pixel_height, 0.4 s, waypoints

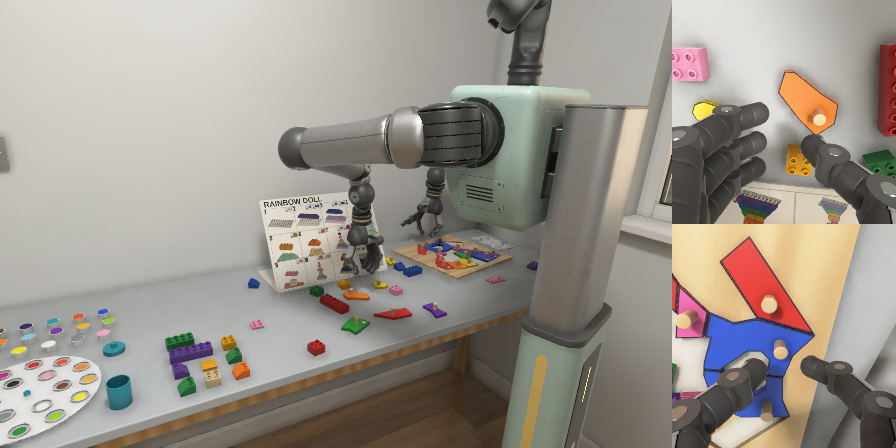R 379 529 1615, -7 100 4, -77 -8 63, 24, tips 0 -22 145, 23 99 132, 0 20 146, -23 97 134. L 94 515 1202, 5 100 3, -87 6 -49, 24, tips 0 22 145, 23 -20 146, 0 -20 147, -23 -20 147. Base. Camera 608, 1 30 95, 100 -3 0

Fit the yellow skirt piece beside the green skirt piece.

R418232086504440497501t500499500i500502498m500500500r500504496 L361267093500500500501t500500500i500500500m500500500r500501500 B500500500
